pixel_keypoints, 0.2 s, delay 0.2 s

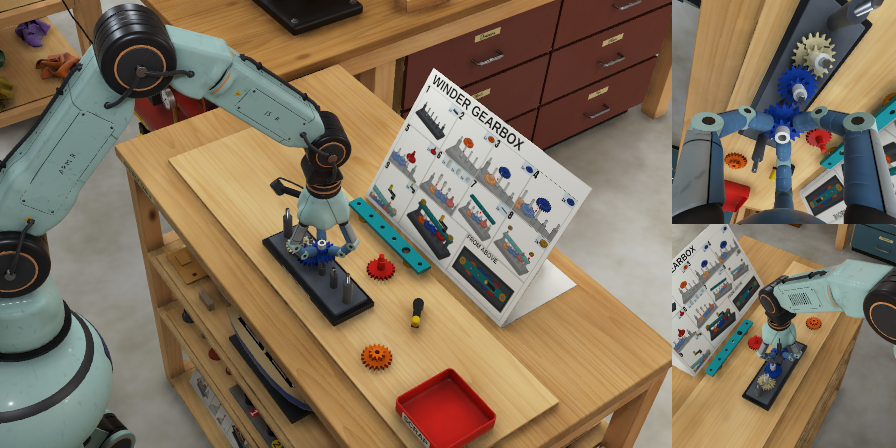R -25 47 1585, -2 72 69, 83 -37 41, 25, tips 0 -21 132, 17 9 132, -18 10 132. Base. Camera 1222, 2 -72 -69

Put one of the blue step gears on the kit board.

R497442504489521506503512502t500501499i497498498m505498497 B500500500
